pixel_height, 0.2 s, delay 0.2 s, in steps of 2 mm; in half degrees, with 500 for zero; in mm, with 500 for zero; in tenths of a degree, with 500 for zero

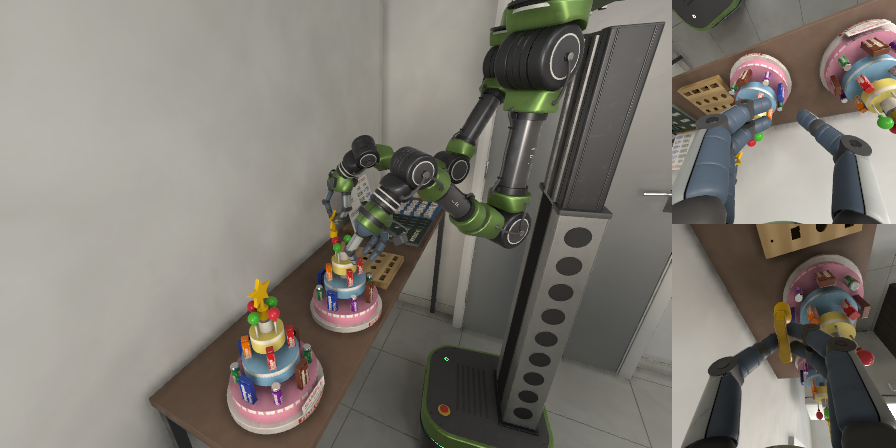R -25 415 945, -21 97 -13, 79 9 -60, 5, tips 0 -11 145, 12 10 147, -12 12 146. L 44 382 636, -21 94 27, -79 0 -62, 27, tips 0 23 145, 12 -22 147, -12 -21 147. Base. Camera 1514, -2 42 91, 100 5 0

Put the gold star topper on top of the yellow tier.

R340207582496486498495t500509496i500491496m500493497 L362255566500500500499t500499500i500500500m500500500 B500500500
